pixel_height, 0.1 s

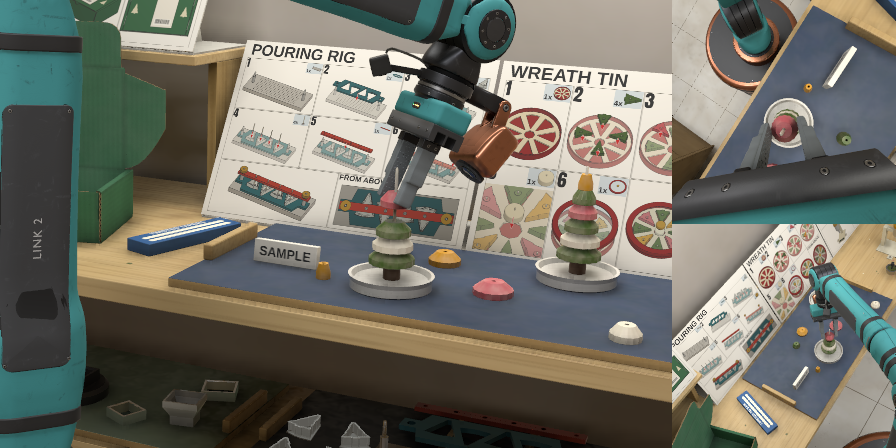R 87 299 1336, -36 92 -16, -39 0 92, 36. Camera 432, 1 25 97, 100 -4 0

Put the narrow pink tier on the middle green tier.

R395205117501499499494
